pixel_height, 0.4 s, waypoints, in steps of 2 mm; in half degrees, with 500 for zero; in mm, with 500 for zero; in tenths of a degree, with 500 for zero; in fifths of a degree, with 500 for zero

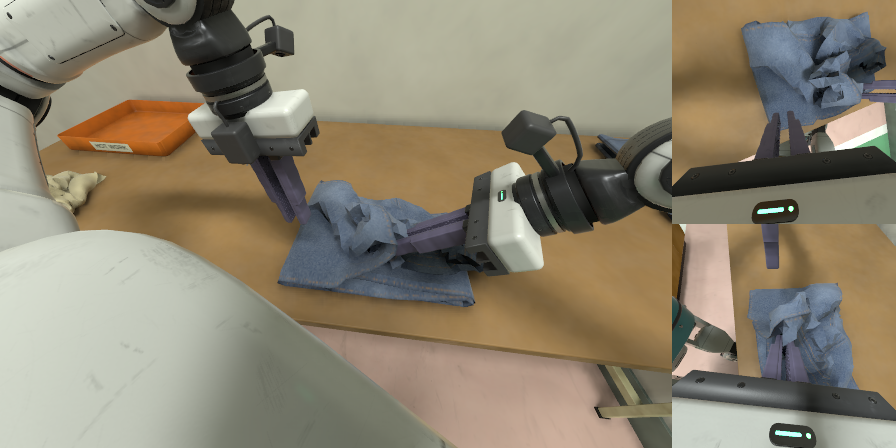R 102 285 216, -58 76 29, 44 -1 90, 7. L -62 249 247, 20 98 2, 93 -18 -32, 14. Base. Head 35 48. Camera 1184, 0 74 67, 100 0 0

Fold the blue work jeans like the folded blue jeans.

R399244447497498496498 L295221459506515503500 B500500500
